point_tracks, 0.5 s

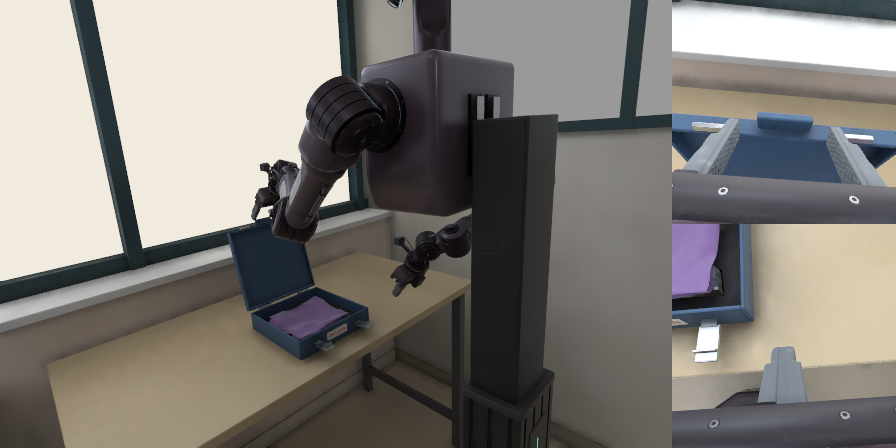R 190 212 1169, -32 73 61, 74 -21 63, 0. L -244 -37 1296, -42 60 68, 74 -21 64, 82. Base. Camera 612, -7 -97 -23
0: (412.8, 265.7, 1.096)
1: (393.7, 291.8, 1.163)
2: (397.8, 289.7, 1.175)
10: (275.6, 189.7, 1.214)
11: (277.2, 209.8, 1.329)
12: (252.0, 215.3, 1.264)
base: (0.000, 0.000, 0.000)

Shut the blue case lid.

0: (412.6, 265.7, 1.096)
1: (393.6, 291.8, 1.163)
2: (397.6, 289.7, 1.176)
10: (272.6, 196.5, 1.237)
11: (274.4, 215.6, 1.351)
12: (249.5, 221.4, 1.287)
